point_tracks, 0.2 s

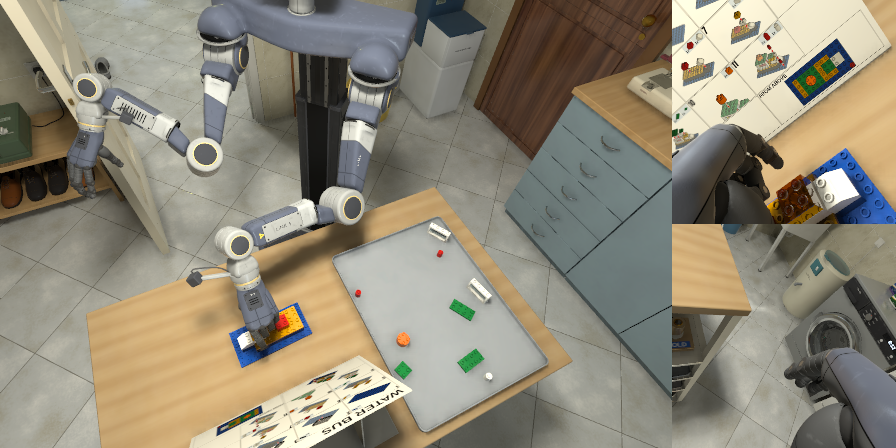R -624 -123 1042, -4 57 82, -36 76 -55, 96, tips 15 -12 123, 21 106 124, 4 106 125, -13 107 122, -28 104 102. L -190 252 928, -3 59 80, -43 -73 53, 50, tips 15 -2 124, 15 -92 125, 7 -44 74, -10 -41 66, -21 -39 59. Base. Camera 1845, 4 -57 -82
0: (82.0, 144.8, 0.943)
1: (118.4, 163.1, 1.073)
2: (89.1, 192.9, 1.010)
3: (0.015, -0.012, 0.123)
4: (0.021, 0.106, 0.124)
5: (0.004, 0.106, 0.125)
6: (-0.013, 0.107, 0.122)
7: (-0.028, 0.104, 0.102)
10: (248.8, 306.5, 0.832)
11: (251.7, 314.9, 0.947)
12: (261.1, 340.4, 0.910)
13: (0.015, -0.002, 0.124)
14: (0.015, -0.092, 0.125)
15: (0.007, -0.044, 0.074)
16: (-0.010, -0.041, 0.066)
17: (-0.021, -0.039, 0.059)
base: (0.000, 0.000, 0.000)

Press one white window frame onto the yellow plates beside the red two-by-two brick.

0: (82.0, 144.8, 0.943)
1: (118.5, 163.1, 1.073)
2: (89.1, 192.9, 1.010)
10: (259.3, 302.3, 0.826)
11: (260.9, 311.3, 0.941)
12: (271.0, 336.7, 0.904)
16: (-0.010, -0.040, 0.066)
17: (-0.022, -0.039, 0.059)
